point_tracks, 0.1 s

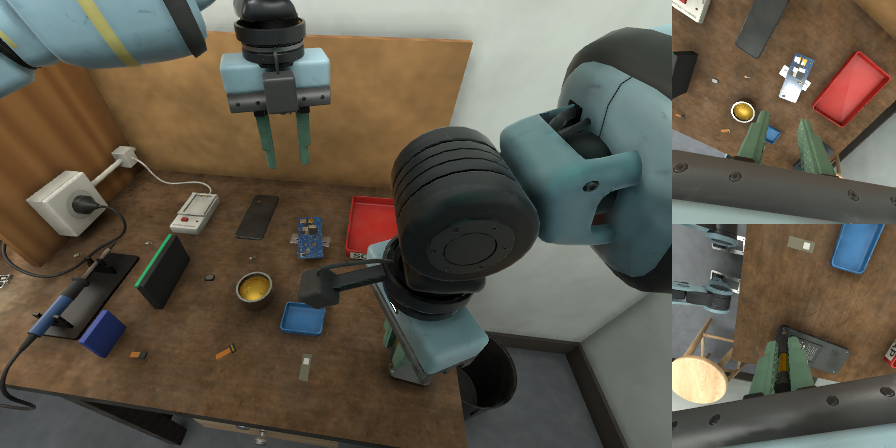R 69 136 322, -1 71 70, -34 -66 67, 12. L -65 -92 394, 0 71 70, 98 -15 16, 32. Base. Head 8 45. Camera 410, 0 -71 -71
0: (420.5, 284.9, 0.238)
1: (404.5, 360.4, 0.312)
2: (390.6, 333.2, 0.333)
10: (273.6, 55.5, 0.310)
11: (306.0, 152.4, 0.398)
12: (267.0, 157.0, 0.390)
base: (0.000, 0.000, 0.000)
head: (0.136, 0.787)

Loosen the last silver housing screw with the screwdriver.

0: (423.7, 285.5, 0.239)
1: (404.3, 355.2, 0.317)
2: (395.4, 338.1, 0.330)
10: (273.3, 55.5, 0.310)
11: (306.0, 152.3, 0.398)
12: (266.9, 157.0, 0.390)
